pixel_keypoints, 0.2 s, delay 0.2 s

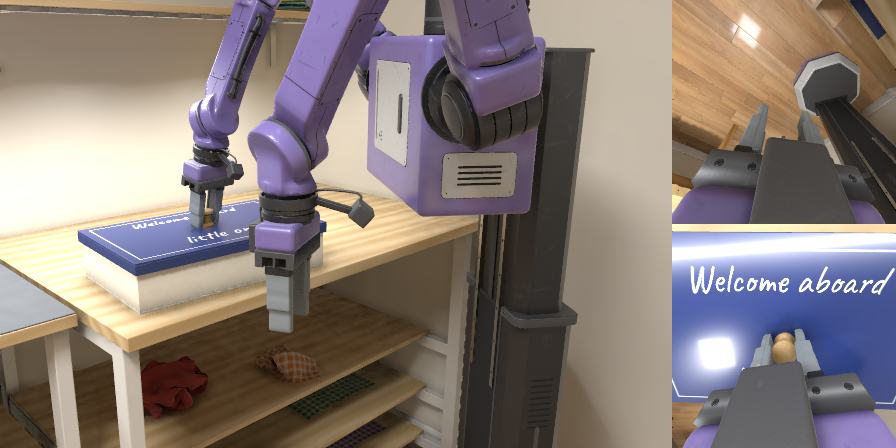R -264 -11 1304, -16 91 38, 60 -21 77, 31. L -58 110 804, -1 96 27, 30 -25 92, 45. Base. Camera 455, 1 -96 -27

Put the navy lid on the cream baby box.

R374409501361496504376491498 L452492500
